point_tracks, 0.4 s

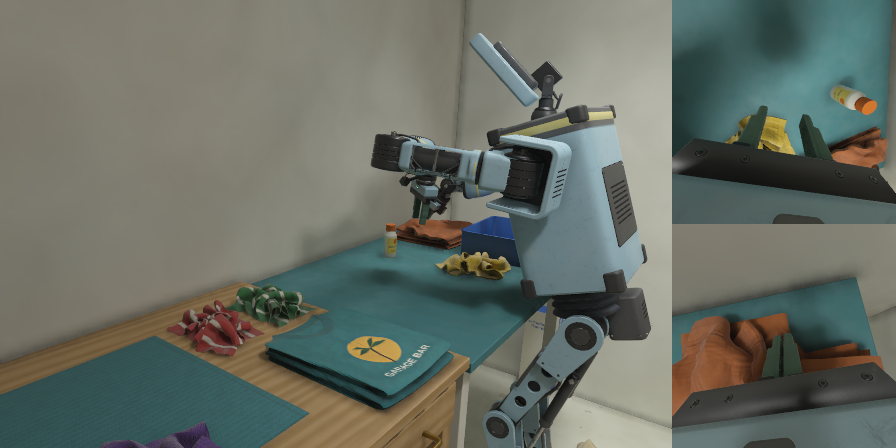R 390 -15 2296, -45 71 54, 60 -20 77, 2. L 278 -20 1736, -10 93 36, -26 -37 89, 46. Base. Camera 1381, 2 -97 -24
0: (438.3, 199.6, 2.231)
1: (422.1, 220.2, 2.287)
2: (424.4, 219.2, 2.304)
10: (423.9, 182.5, 1.693)
11: (414.3, 213.3, 1.766)
12: (422.2, 220.5, 1.707)
base: (0.000, 0.000, 0.000)

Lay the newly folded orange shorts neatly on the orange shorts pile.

0: (437.8, 201.0, 2.245)
1: (420.2, 219.9, 2.305)
2: (422.5, 219.2, 2.320)
10: (423.9, 182.5, 1.693)
11: (414.3, 213.4, 1.766)
12: (422.2, 220.5, 1.707)
